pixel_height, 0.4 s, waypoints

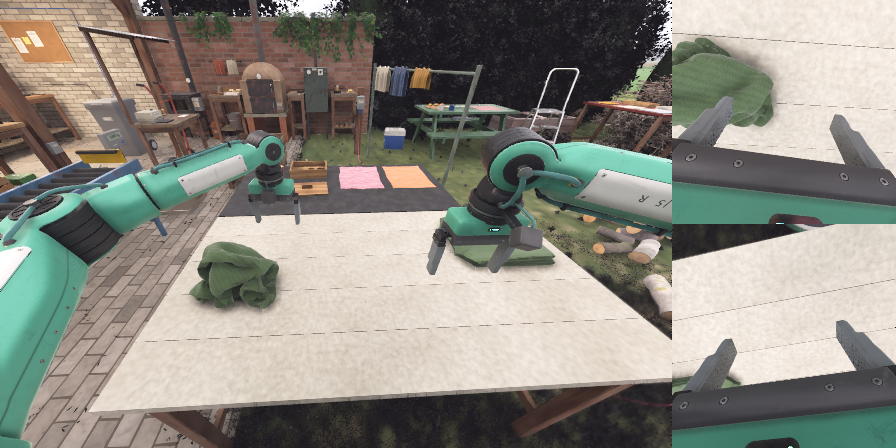R 242 318 297, 0 100 0, -100 0 -4, 110. L -172 380 543, 0 100 0, 100 0 -7, 107. Base. Head -2 36. Camera 601, 0 59 81, 100 0 0

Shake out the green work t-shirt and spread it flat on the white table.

R462265283500500500500 L267222214500530500497 B500500500
